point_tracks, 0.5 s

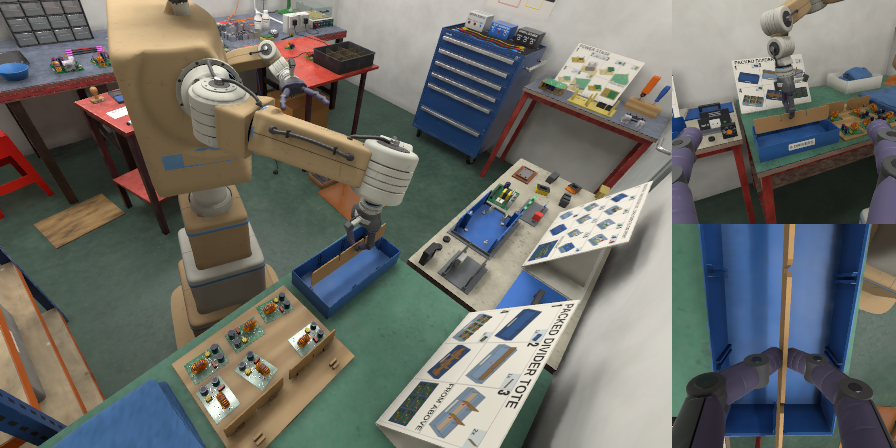R 57 61 930, -20 70 69, -69 -60 41, 0, tips 0 -7 145, 0 6 146. L -99 -385 1052, 42 72 -54, -90 24 -37, 126, tips 0 75 146, 0 -74 147. Base. Camera 812, 12 -70 -71
0: (366.2, 214.2, 0.847)
1: (357.4, 246.7, 0.926)
2: (352.4, 242.3, 0.934)
3: (0.000, -0.007, 0.145)
4: (0.000, 0.006, 0.146)
10: (291.3, 84.8, 1.118)
11: (282.7, 105.6, 1.025)
12: (324.9, 100.9, 1.080)
13: (0.000, 0.075, 0.146)
14: (0.000, -0.074, 0.147)
base: (0.000, 0.000, 0.000)

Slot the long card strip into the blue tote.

0: (365.8, 217.7, 0.854)
1: (356.9, 249.5, 0.933)
2: (351.9, 245.0, 0.941)
3: (0.000, 0.010, 0.136)
4: (0.000, -0.020, 0.131)
10: (291.2, 84.8, 1.117)
11: (282.6, 105.6, 1.025)
12: (324.9, 100.9, 1.079)
